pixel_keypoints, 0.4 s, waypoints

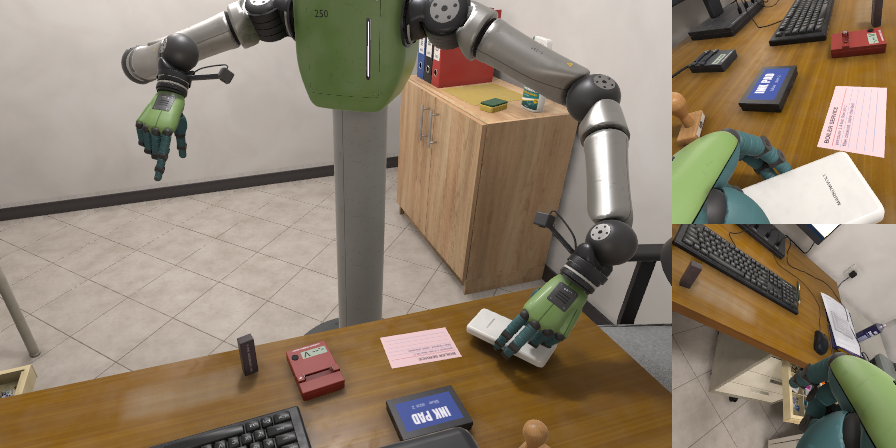R -333 -122 970, -12 85 51, -13 49 -86, 72, tips 15 -12 123, 15 106 123, 6 43 74, -10 40 66, -21 39 59. L 309 194 840, -28 68 68, 65 -39 66, 62, tips 15 -8 125, 23 -86 125, 6 -86 125, -10 -43 56, -22 -41 51. Camera 631, -3 -86 -50

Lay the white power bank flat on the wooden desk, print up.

R332322500343397497326421503t500500501i500500500m500500500r500500499l500500500 L714606500682650494667681506t501476497i499513499m501512498r500500500l500500500
